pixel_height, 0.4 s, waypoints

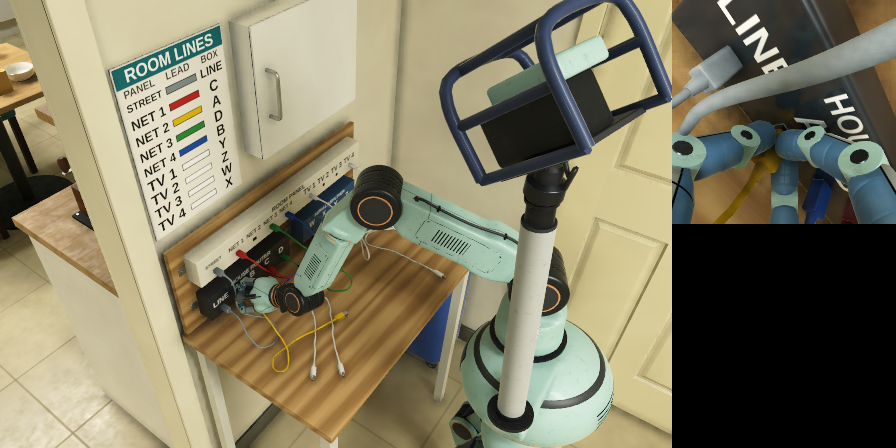R -256 1122 1045, -69 50 52, 34 -41 84, 6, tips 0 -14 146, 2 1 144, -13 8 146. Base. Camera 1200, 0 64 76, 100 1 0

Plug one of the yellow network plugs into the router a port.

R245295074501499499520t500493501i516510503m496502501
